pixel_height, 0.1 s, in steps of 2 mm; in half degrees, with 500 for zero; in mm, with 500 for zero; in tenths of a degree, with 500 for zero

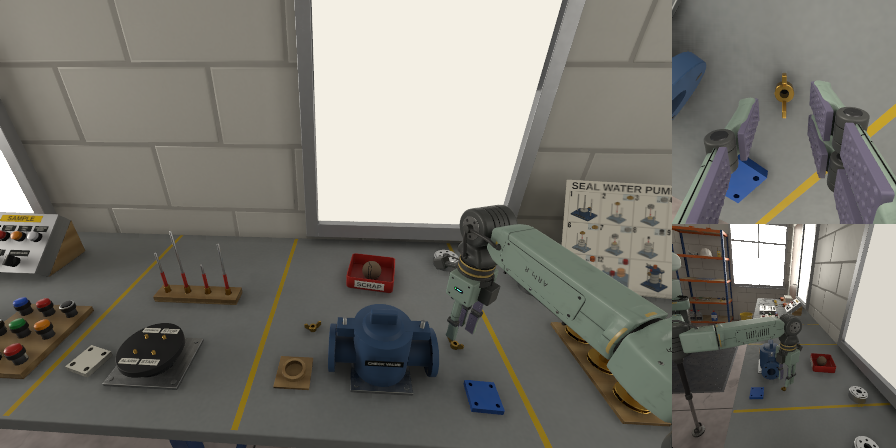R 264 504 470, -1 100 0, 81 1 58, 37. Base. Camera 1369, 0 48 88, 100 0 0

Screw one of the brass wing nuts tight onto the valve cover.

R458327429500500500491
